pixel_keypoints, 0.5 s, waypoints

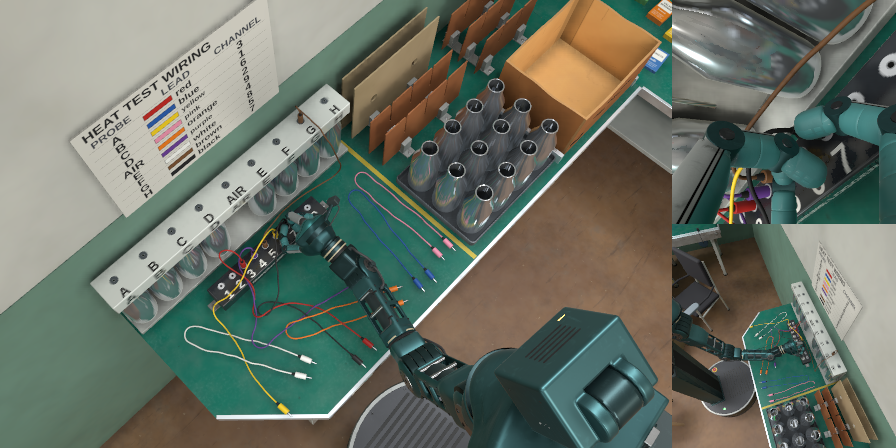R -122 -13 1542, -67 -36 65, 34 62 70, 21, tips 0 19 113, 15 9 135, -18 10 136. Base. Camera 1505, 1 -39 -92

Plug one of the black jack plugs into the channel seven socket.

R478513500441476499449495502t500461523i504503501m497502501 B500500500
